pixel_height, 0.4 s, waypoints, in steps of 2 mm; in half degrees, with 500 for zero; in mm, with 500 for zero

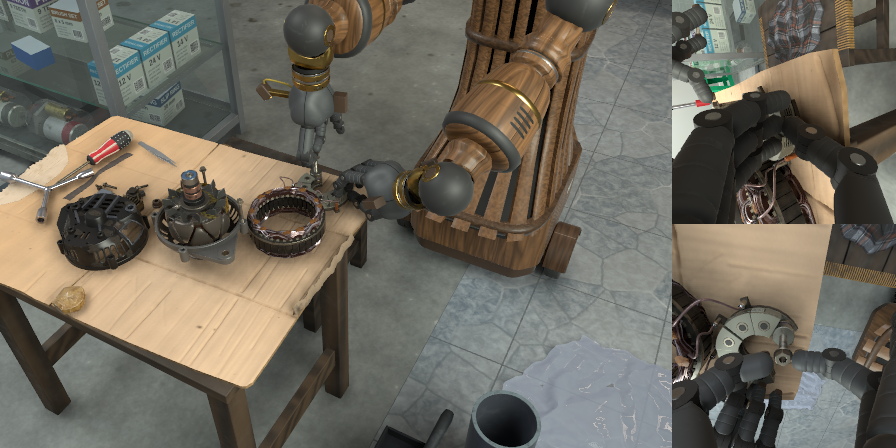R -50 685 915, 0 100 0, 25 0 97, 13, tips 0 -17 128, 23 88 141, 0 13 130, -23 90 139. L 14 716 856, -55 54 64, 34 84 -42, 0, tips 0 7 144, 23 -4 146, 0 -7 147, -23 -8 147. Camera 1242, -1 68 74, 100 2 0

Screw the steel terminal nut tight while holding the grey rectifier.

R314156279500498500506t500498500i500511492m500504500r500508494 L352191263501500498500t500498499i500500500m500503498r500504499
